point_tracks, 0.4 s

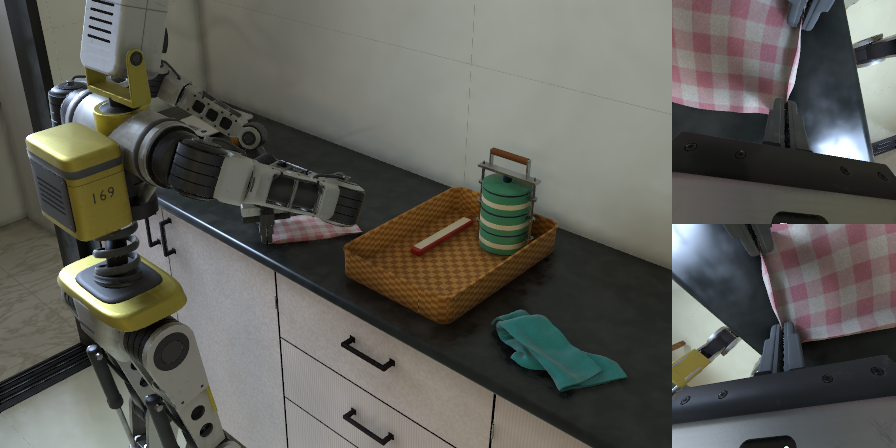R -166 32 1903, -2 73 68, 98 -12 16, 3. L -188 -13 1986, 7 96 26, -98 11 -15, 2. Base. Camera 962, -2 -87 -48
0: (263.8, 198.6, 1.821)
1: (260.9, 236.9, 1.902)
2: (270.5, 235.7, 1.905)
10: (255.1, 170.6, 1.954)
11: (255.3, 218.2, 1.984)
12: (264.3, 217.2, 1.987)
base: (0.000, 0.000, 0.000)

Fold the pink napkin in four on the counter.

0: (266.4, 188.8, 1.811)
1: (264.1, 227.9, 1.891)
2: (272.4, 226.8, 1.894)
10: (257.0, 161.1, 1.944)
11: (257.5, 209.0, 1.974)
12: (265.5, 208.1, 1.977)
